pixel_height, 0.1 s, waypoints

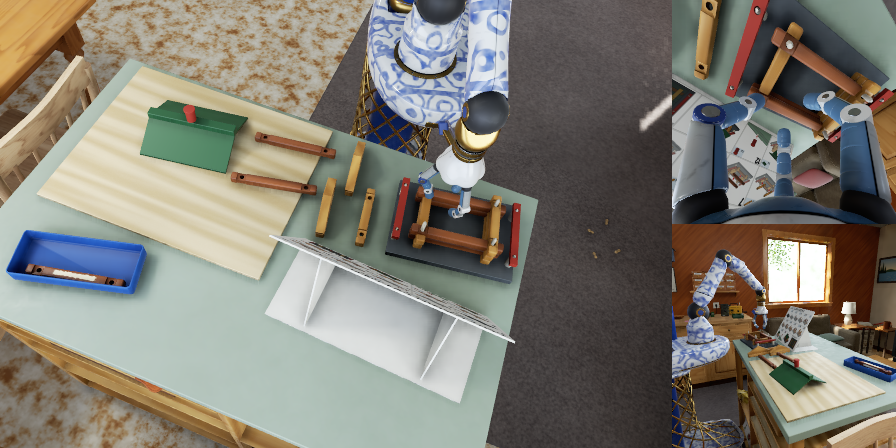R 292 881 589, 0 100 -1, 97 0 -22, 51, tips 0 -33 147, 29 17 147, -29 17 147. Base. Camera 1022, 6 86 50, 100 -7 0

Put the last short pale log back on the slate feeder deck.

R420197122499500496499t500499500i499499500m500500500 B500500500
